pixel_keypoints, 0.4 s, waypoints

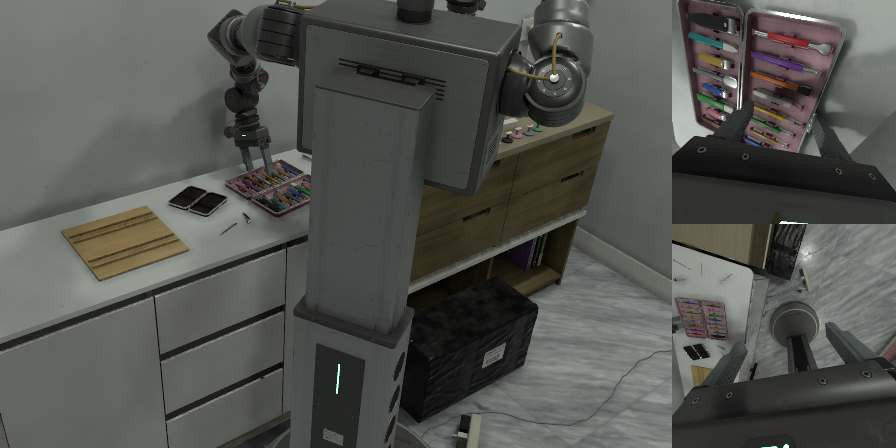R 275 -369 1738, -6 84 54, 91 27 -31, 110. L -219 -157 2119, 21 93 29, -68 -8 73, 80. Base. Camera 1828, 6 -84 -54

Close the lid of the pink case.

R623190500 L414341490415401488435402491 B500500500
